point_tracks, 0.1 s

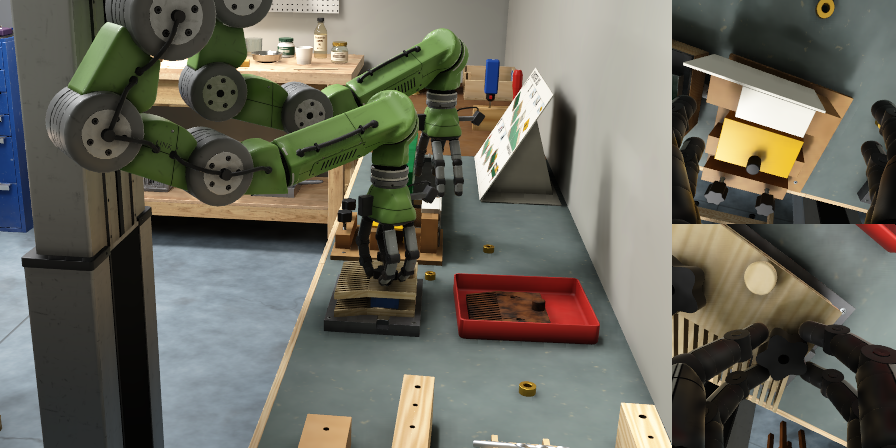R 82 77 1427, -1 95 32, 49 28 -83, 22, tips 18 -19 146, 18 19 147, -18 20 147, -18 -20 147. L 205 -90 1753, -1 95 32, 20 32 -93, 126, tips 18 74 147, 18 -74 147, -18 -74 147, -18 74 147. Base. Camera 620, 1 -95 -32
0: (387.6, 200.2, 1.389)
1: (378.4, 266.0, 1.445)
2: (392.1, 274.5, 1.410)
3: (0.018, -0.019, 0.146)
4: (0.018, 0.019, 0.147)
5: (-0.018, 0.020, 0.147)
6: (-0.018, -0.020, 0.147)
10: (439.6, 119.7, 1.714)
11: (448.5, 188.6, 1.685)
12: (426.0, 168.9, 1.820)
13: (0.018, 0.074, 0.147)
14: (0.018, -0.074, 0.147)
15: (-0.018, -0.074, 0.147)
16: (-0.018, 0.074, 0.147)
base: (0.000, 0.000, 0.000)

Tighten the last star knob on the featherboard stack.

0: (387.5, 199.4, 1.389)
1: (381.6, 267.4, 1.436)
2: (388.3, 271.6, 1.418)
3: (0.018, -0.012, 0.144)
4: (0.018, 0.009, 0.143)
5: (-0.018, 0.011, 0.143)
6: (-0.018, -0.009, 0.143)
